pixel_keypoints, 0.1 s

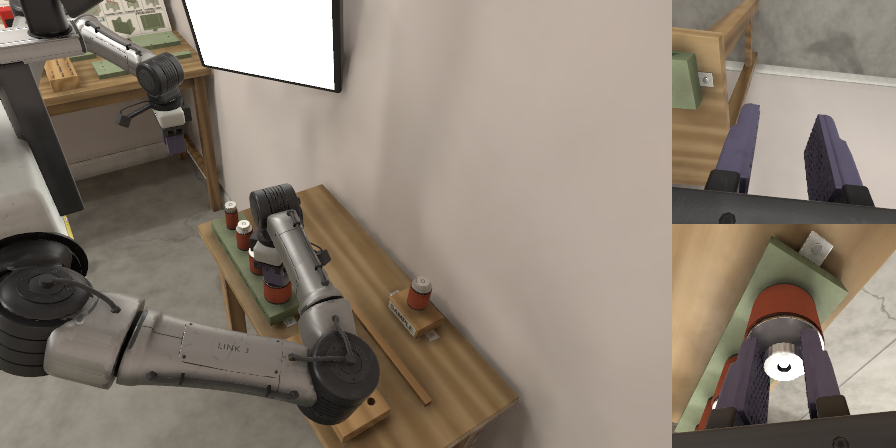R -119 96 978, -6 73 68, -29 64 -71, 26. L -383 -191 1144, -6 73 68, -46 -62 63, 35. Base. Camera 842, 6 -74 -67

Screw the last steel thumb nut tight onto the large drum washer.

R439505501452559501429582500 L329309500 B500500500
